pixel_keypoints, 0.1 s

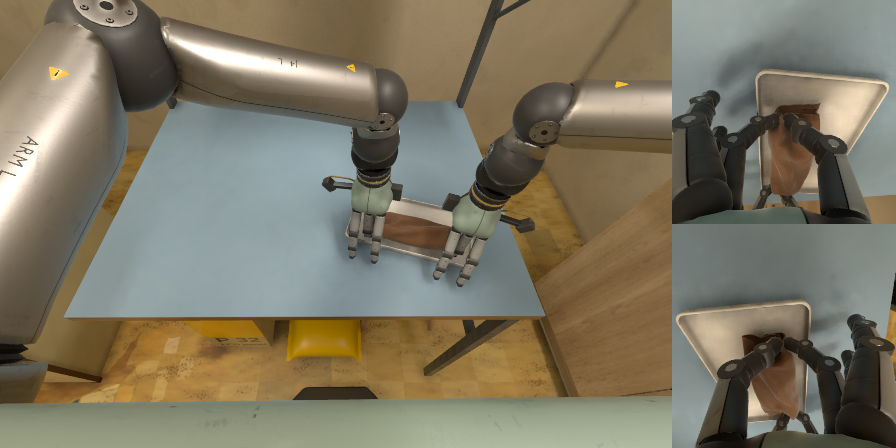R 242 44 632, -8 59 80, -29 76 -59, 0, tips 0 -11 145, 23 77 146, 0 6 147, -23 78 145. L 77 2 660, 7 59 81, 28 -79 55, 0, tips 0 7 145, 23 -78 145, 0 -10 146, -23 -78 145. Base. Camera 576, 0 -57 -82

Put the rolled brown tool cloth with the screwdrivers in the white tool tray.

R640475500615522503614537497t500505496i500515491m500491493r500514492 L536443500t500497495i500484491m500511494r500485492 B500500500
